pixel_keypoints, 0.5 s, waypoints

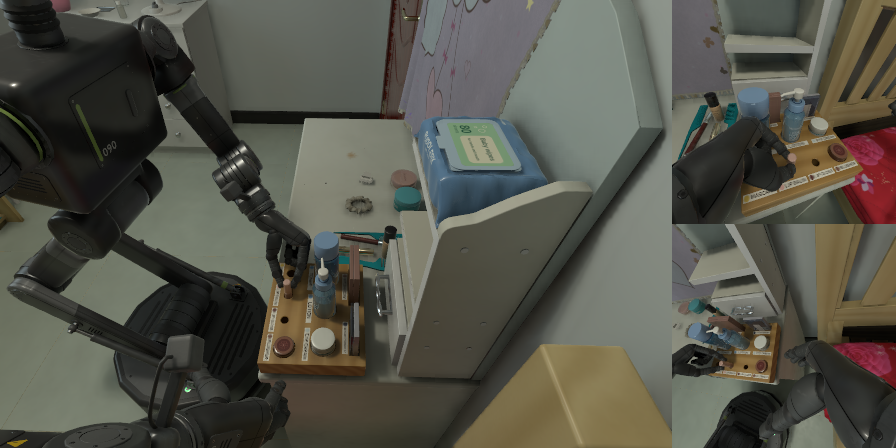R -128 202 469, -27 -8 96, 86 42 28, 96, tips 15 -12 123, 21 106 124, 4 106 125, -13 107 122, -28 104 102. L -90 109 685, -3 100 8, -100 -3 1, 1, tips 16 -34 124, 17 -56 126, 6 -45 63, -10 -43 56, -22 -42 52. Base. Camera 639, 0 -71 -71

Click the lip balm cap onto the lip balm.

R403818500359708500442747500 L453494506448586506456587507t500485495i502516494m500500500r500500500l500500500 B500500500
